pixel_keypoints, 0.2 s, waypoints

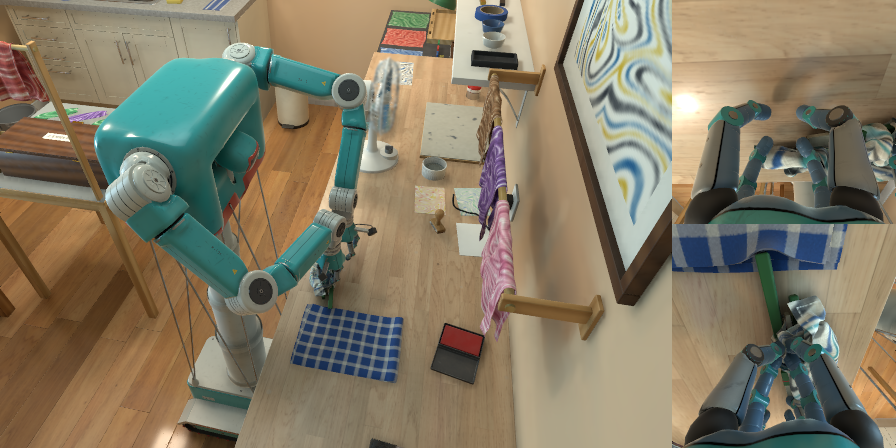R -16 158 1384, 1 73 68, -54 -57 62, 1, tips 0 -6 124, 9 0 125, 0 8 124, -9 0 126. L 22 85 1481, 1 72 69, 52 59 -62, 40, tips 0 26 123, 27 0 123, 0 -27 123, -29 0 123. Base. Camera 2011, -1 -73 -69

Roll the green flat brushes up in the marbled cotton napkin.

R493536501495581503493577499t500514492i478500486m500481488r523500486 L506501502510550503502535500t500500500i500500500m500500500r491500501 B500500500
